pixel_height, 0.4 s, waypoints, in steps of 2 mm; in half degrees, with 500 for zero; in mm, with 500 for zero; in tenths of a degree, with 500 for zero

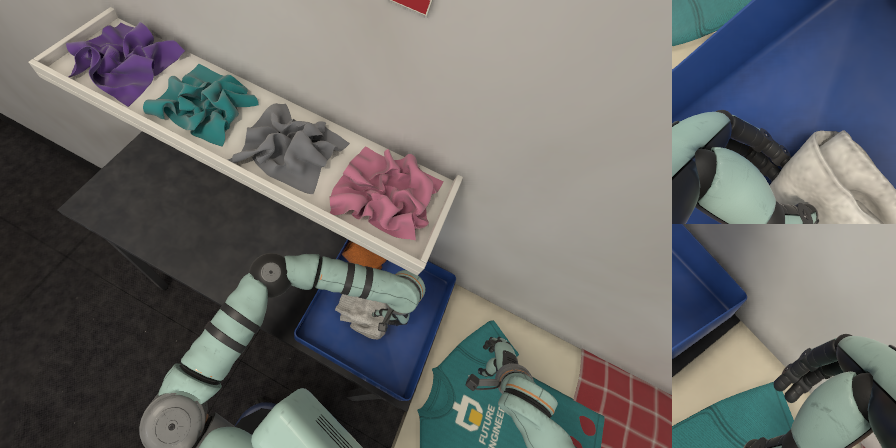R 436 819 95, 0 100 0, 46 0 89, 43, tips 12 11 105, 17 67 105, 3 67 105. L 231 940 209, -48 87 11, -85 -49 19, 26, tips 12 -20 104, 18 -59 106, 3 -58 105. Base. Camera 1776, 10 89 45, 99 -12 0

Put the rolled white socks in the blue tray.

R485358479500500500501t500500500i500500500m500499500 L385317418496500480511t500509500i500495500m500495500 B500500500
